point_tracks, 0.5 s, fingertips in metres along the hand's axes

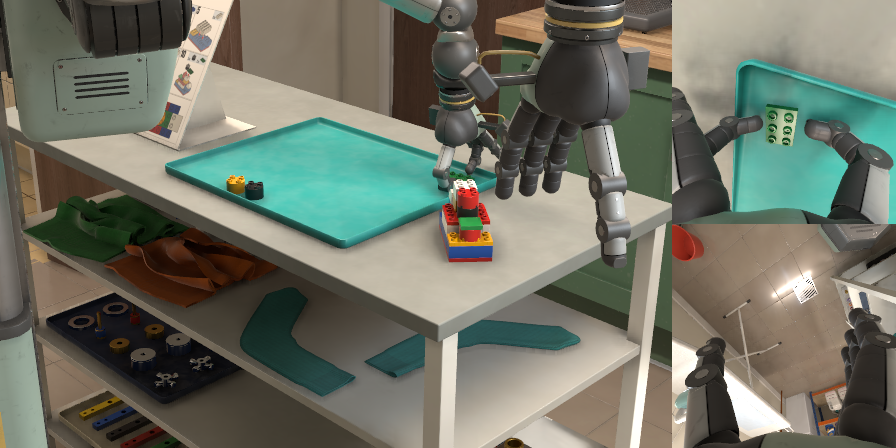R 191 -12 909, 1 91 40, -29 -38 88, 126, tips 0 -75 145, 23 74 147, 0 74 147, -23 74 147. L 214 -74 1889, 10 85 52, -59 47 -66, 40, tips 0 29 127, 23 -99 133, 0 -28 131, -23 -101 130. Base. Camera 702, -1 -92 -40
0: (578.6, 67.5, 0.861)
1: (612.2, 244.4, 0.845)
2: (527.5, 178.0, 0.973)
3 thumb: (0.000, -0.075, 0.145)
4 index: (0.023, 0.074, 0.147)
5 middle: (0.000, 0.074, 0.147)
6 ring: (-0.023, 0.074, 0.147)
10: (457.4, 117.0, 1.826)
11: (451.1, 187.7, 1.869)
12: (469.1, 172.1, 1.909)
13 thumb: (0.000, 0.029, 0.127)
14 index: (0.023, -0.099, 0.133)
15 middle: (0.000, -0.028, 0.131)
16 ring: (-0.023, -0.101, 0.130)
base: (0.000, 0.000, 0.000)

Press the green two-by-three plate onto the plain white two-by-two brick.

0: (580.1, 67.5, 0.862)
1: (613.6, 244.3, 0.846)
2: (528.8, 178.0, 0.974)
10: (457.6, 118.8, 1.828)
11: (452.8, 188.2, 1.874)
12: (468.0, 174.8, 1.907)
13 thumb: (0.000, 0.026, 0.130)
14 index: (0.023, -0.103, 0.129)
15 middle: (0.000, -0.024, 0.131)
16 ring: (-0.023, -0.103, 0.129)
